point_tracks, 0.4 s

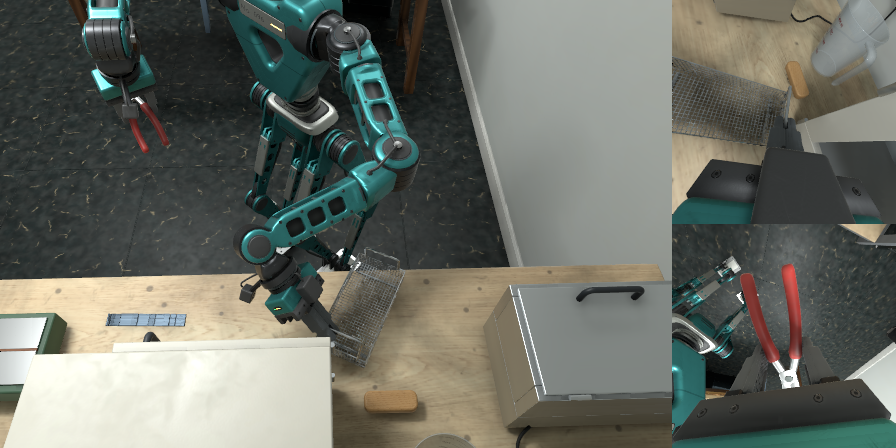R -398 -230 983, -15 32 94, -86 42 -28, 48. L -14 190 862, 57 76 32, -41 60 -69, 4. Camera 923, 0 -56 -83
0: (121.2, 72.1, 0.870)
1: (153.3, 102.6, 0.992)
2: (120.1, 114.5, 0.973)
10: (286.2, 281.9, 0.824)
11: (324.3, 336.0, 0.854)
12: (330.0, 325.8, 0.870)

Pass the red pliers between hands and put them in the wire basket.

0: (121.2, 71.6, 0.870)
1: (150.9, 103.1, 0.990)
2: (122.6, 113.3, 0.974)
10: (273.6, 246.2, 0.812)
11: (306.8, 306.4, 0.839)
12: (313.4, 299.0, 0.852)
